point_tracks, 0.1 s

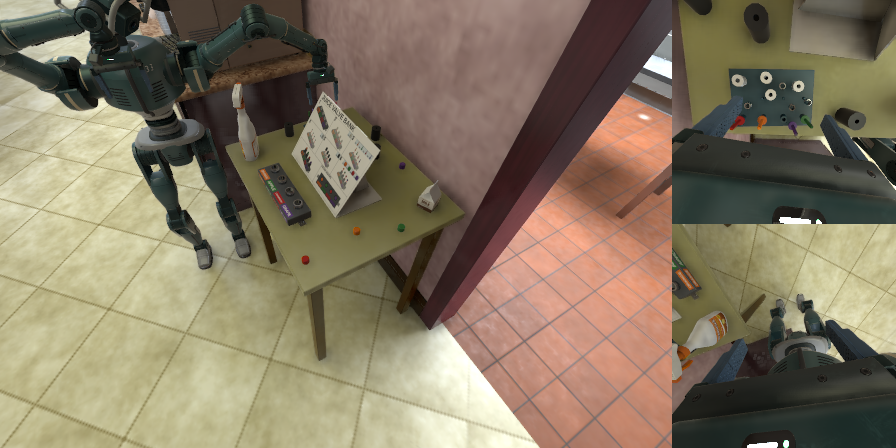R -659 -427 1007, -1 62 78, -94 25 -21, 110. L -56 -560 1423, 9 81 58, -94 26 -23, 110. Base. Camera 907, 1 -62 -78
0: (107.8, 50.0, 0.913)
1: (150.4, 86.2, 1.021)
2: (106.5, 92.9, 0.993)
10: (319.6, 69.9, 1.353)
11: (308.8, 101.4, 1.408)
12: (336.1, 96.4, 1.438)
base: (0.000, 0.000, 0.000)

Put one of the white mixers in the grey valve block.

0: (107.8, 50.0, 0.913)
1: (150.5, 86.2, 1.021)
2: (106.5, 93.0, 0.993)
10: (319.8, 72.4, 1.355)
11: (309.4, 103.1, 1.415)
12: (335.0, 99.6, 1.435)
